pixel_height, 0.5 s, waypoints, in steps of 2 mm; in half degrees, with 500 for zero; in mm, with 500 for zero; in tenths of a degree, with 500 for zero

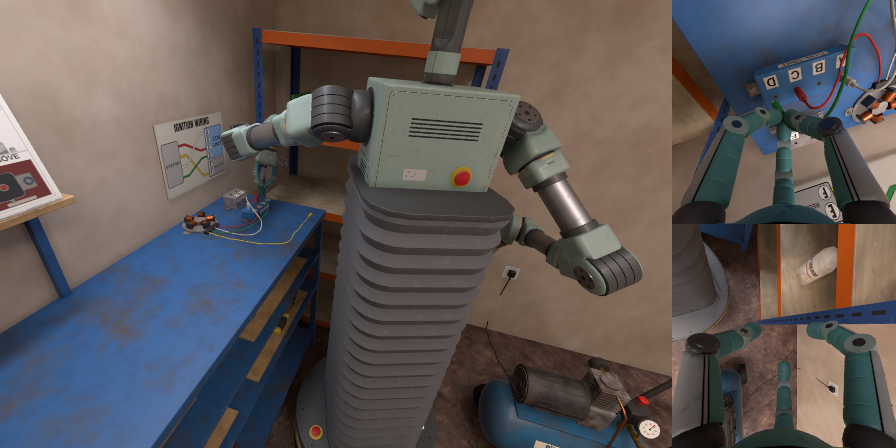R 518 589 906, -30 80 52, 68 -21 71, 59, tips 0 -38 146, 32 19 147, -32 19 147. L -263 480 1151, -21 97 -13, 3 -12 -99, 3, tips 0 9 147, 9 -6 146, -8 -5 147. Base. Camera 1427, 4 48 87, 100 -9 0

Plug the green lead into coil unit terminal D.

R462254419500500500501t500499501i500501500m499500500 L261186470491500503497t500498499i501500500m502501499 B500500500
